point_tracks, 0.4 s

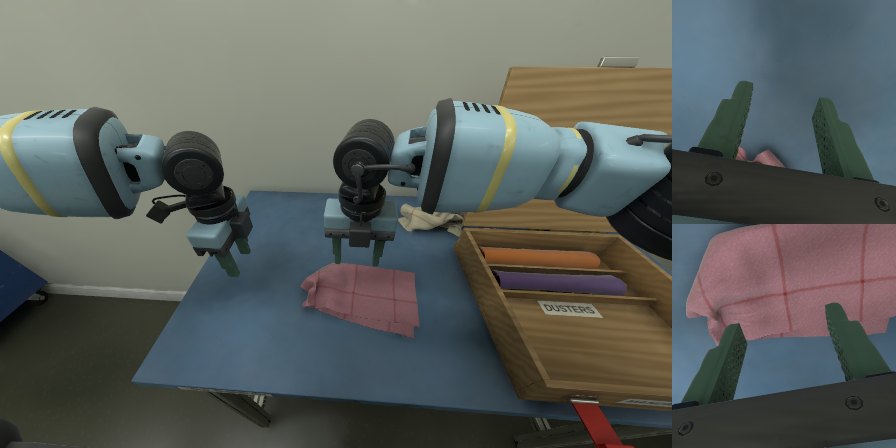R 40 64 429, 1 74 67, 100 5 -7, 61. L -195 71 449, 0 75 67, 8 -66 74, 46. Base. Head 5 42. Camera 448, 0 -74 -67
0: (359.9, 207.0, 0.349)
1: (334.9, 255.3, 0.432)
2: (377.0, 257.7, 0.426)
10: (216.4, 211.7, 0.370)
11: (244.1, 246.1, 0.474)
12: (230.7, 272.0, 0.425)
base: (0.000, 0.000, 0.000)
head: (0.086, 0.732)

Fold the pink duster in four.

0: (371.9, 212.0, 0.348)
1: (346.2, 262.3, 0.426)
2: (384.9, 259.8, 0.430)
10: (220.8, 212.1, 0.369)
11: (247.5, 246.5, 0.473)
12: (234.4, 272.5, 0.424)
head: (0.084, 0.732)
